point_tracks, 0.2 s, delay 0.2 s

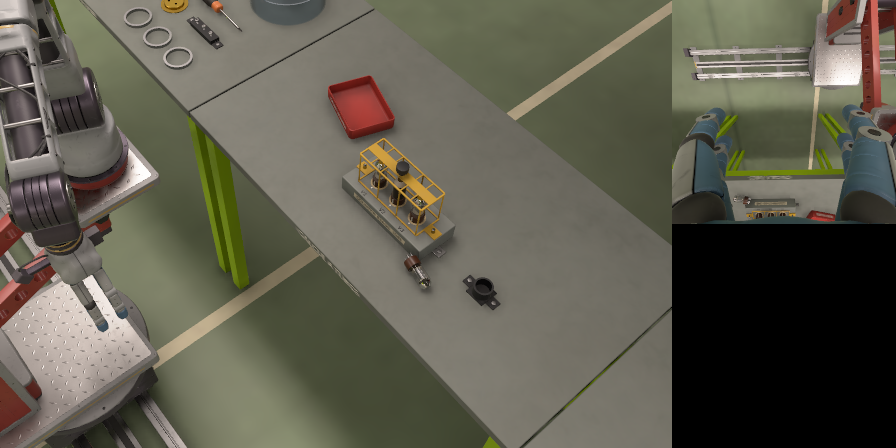R -418 108 1257, -2 56 83, -64 -65 42, 126, tips 18 -74 147, 18 74 147, -18 74 147, -18 -74 147. Base. Camera 1388, 2 -56 -83
0: (68.6, 249.4, 1.157)
1: (110.5, 316.8, 1.227)
2: (67.3, 258.0, 1.288)
3: (0.018, -0.074, 0.147)
4: (0.018, 0.074, 0.147)
5: (-0.018, 0.074, 0.147)
6: (-0.018, -0.074, 0.147)
base: (0.000, 0.000, 0.000)

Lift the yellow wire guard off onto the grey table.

base: (0.000, -0.008, 0.000)
